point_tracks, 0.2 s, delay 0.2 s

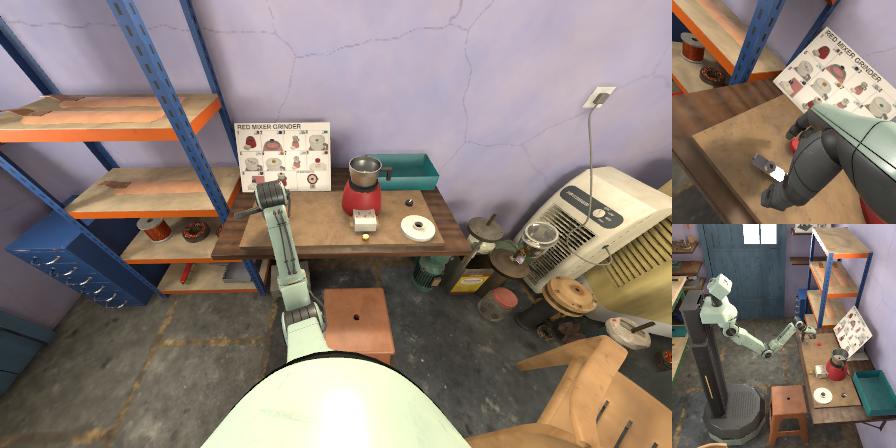R -226 -3 824, -1 67 74, -31 -71 64, 63, tips 20 2 149, 20 116 150, 8 53 89, -13 48 79. Base. Head 0 46. Camera 665, 0 -69 -72
0: (266.6, 197.6, 0.735)
1: (275.2, 230.5, 0.798)
2: (272.2, 214.5, 0.851)
3: (0.020, 0.002, 0.149)
4: (0.020, 0.116, 0.150)
5: (0.008, 0.053, 0.089)
6: (-0.013, 0.048, 0.079)
base: (0.000, 0.000, 0.000)
head: (-0.001, 0.803)

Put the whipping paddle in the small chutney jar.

0: (266.7, 198.5, 0.737)
1: (274.9, 228.6, 0.808)
2: (272.7, 217.2, 0.845)
3: (0.020, 0.020, 0.149)
4: (0.020, 0.099, 0.150)
head: (-0.004, 0.803)
